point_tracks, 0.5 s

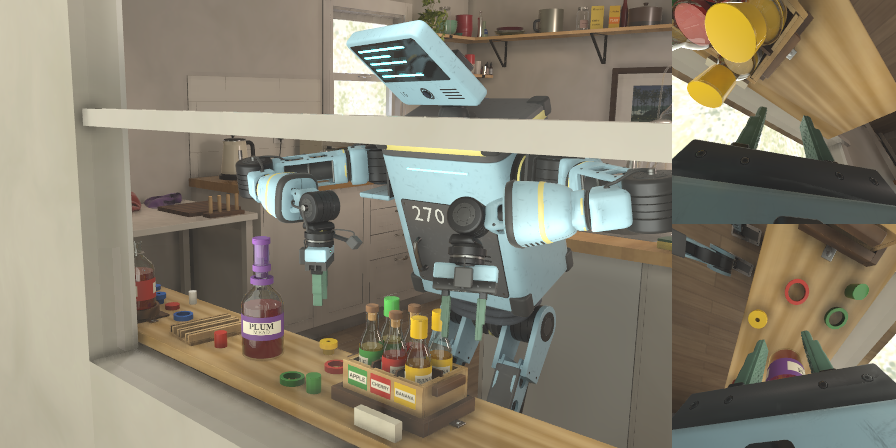R -36 166 1592, 0 99 16, -17 16 -97, 48. L 225 194 1252, -10 99 -14, 96 5 -29, 48. Base. Camera 599, 0 -98 -18
0: (318.9, 244.2, 1.572)
1: (322.0, 292.1, 1.625)
2: (316.5, 300.0, 1.559)
10: (465.5, 264.7, 1.269)
11: (480.0, 333.2, 1.242)
12: (441.9, 329.5, 1.262)
base: (0.000, 0.000, 0.000)

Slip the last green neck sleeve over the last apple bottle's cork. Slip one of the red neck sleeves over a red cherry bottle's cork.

0: (300.2, 243.2, 1.683)
1: (303.0, 287.8, 1.737)
2: (297.9, 295.2, 1.670)
10: (396.1, 249.2, 1.283)
11: (415.1, 315.3, 1.261)
12: (377.4, 314.8, 1.263)
